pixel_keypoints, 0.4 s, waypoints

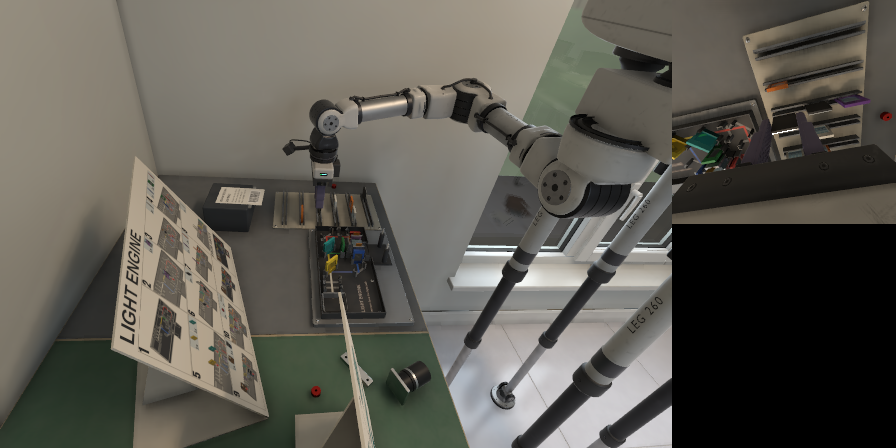R -46 -67 930, -10 79 60, -10 -61 78, 35. Base. Camera 1389, 10 -79 -60

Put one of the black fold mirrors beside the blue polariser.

R497385423495454445489448413 B500500500
